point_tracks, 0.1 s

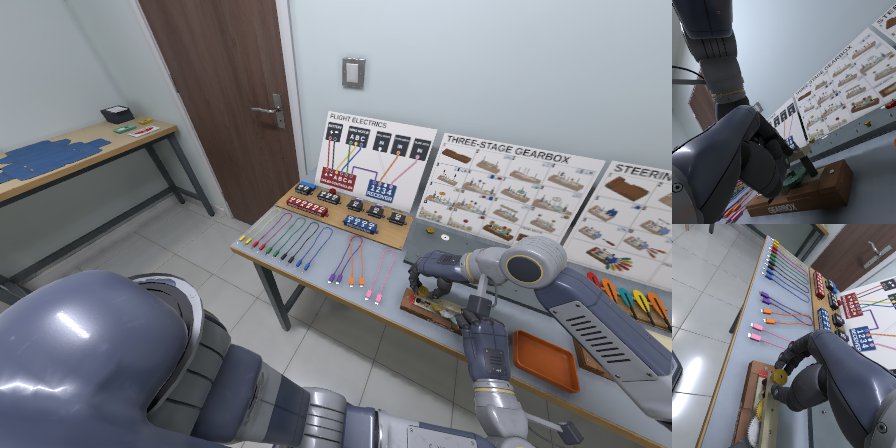R 212 159 539, 1 72 70, -72 -48 50, 18, tips 14 30 124, 23 63 126, 6 62 125, -10 42 57, -22 41 51. L 307 206 507, 11 -21 97, -5 98 21, 0, tips 21 -44 80, 17 -48 125, 6 -43 74, -10 -40 66, -22 -38 60. Base. Camera 574, 0 -71 -70
0: (438.9, 258.8, 0.455)
1: (430.5, 293.9, 0.530)
2: (416.0, 284.1, 0.549)
3: (0.014, 0.030, 0.124)
4: (0.023, 0.063, 0.126)
5: (0.006, 0.062, 0.125)
6: (-0.010, 0.042, 0.057)
7: (-0.022, 0.041, 0.051)
10: (503.6, 355.2, 0.390)
11: (469.6, 317.7, 0.509)
12: (471.3, 309.9, 0.505)
13: (0.021, -0.044, 0.080)
14: (0.017, -0.048, 0.125)
15: (0.006, -0.043, 0.074)
16: (-0.010, -0.040, 0.066)
17: (-0.022, -0.038, 0.060)
base: (0.000, 0.000, 0.000)

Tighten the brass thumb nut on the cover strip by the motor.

0: (438.9, 258.7, 0.456)
1: (426.1, 292.9, 0.532)
2: (420.1, 284.9, 0.548)
3: (0.015, 0.041, 0.121)
4: (0.023, 0.058, 0.124)
5: (0.006, 0.058, 0.124)
6: (-0.011, 0.042, 0.056)
7: (-0.021, 0.041, 0.051)
10: (500.5, 354.8, 0.397)
11: (467.1, 318.2, 0.516)
12: (468.7, 310.5, 0.512)
13: (0.021, -0.044, 0.081)
14: (0.021, -0.034, 0.119)
15: (0.006, -0.043, 0.075)
16: (-0.010, -0.041, 0.066)
17: (-0.022, -0.039, 0.061)
